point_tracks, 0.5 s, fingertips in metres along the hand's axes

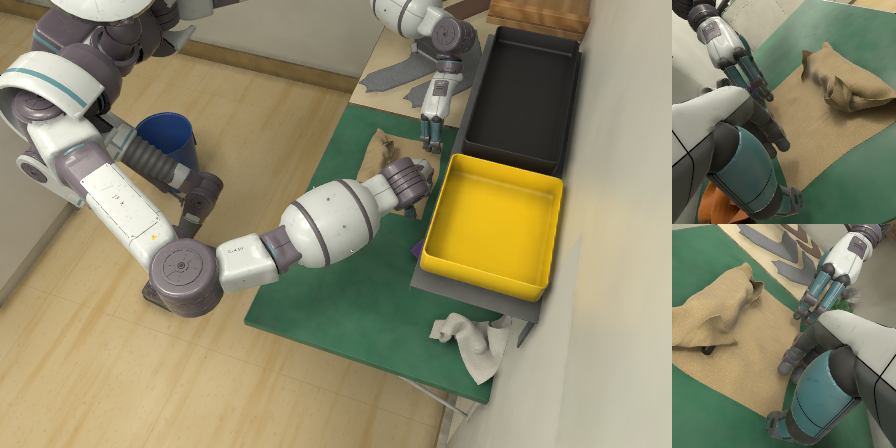R 191 -55 1343, 18 55 81, 34 -81 47, 49, tips 21 23 153, 30 93 155, 5 93 155. L 256 -225 1453, 14 65 75, 32 -74 59, 51, tips 21 -22 153, 30 -93 155, 6 -94 154. Base. Camera 1918, -1 -56 -83
0: (411.1, 168.6, 1.245)
1: (410.7, 211.7, 1.327)
2: (418.6, 188.8, 1.359)
3 thumb: (0.021, 0.023, 0.153)
4 index: (0.030, 0.093, 0.155)
5 middle: (0.005, 0.093, 0.155)
10: (433.6, 98.5, 1.364)
11: (436.8, 127.6, 1.474)
12: (430.8, 145.3, 1.432)
13 thumb: (0.021, -0.022, 0.153)
14 index: (0.030, -0.093, 0.155)
15 middle: (0.006, -0.094, 0.154)
base: (0.000, 0.000, 0.000)

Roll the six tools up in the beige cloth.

0: (411.1, 171.5, 1.253)
1: (410.9, 214.2, 1.334)
2: (418.2, 191.1, 1.367)
3 thumb: (0.021, 0.024, 0.153)
4 index: (0.030, 0.093, 0.154)
5 middle: (0.006, 0.092, 0.155)
10: (433.3, 101.8, 1.371)
11: (437.0, 130.5, 1.481)
12: (430.6, 148.2, 1.440)
13 thumb: (0.021, -0.023, 0.153)
15 middle: (0.006, -0.093, 0.154)
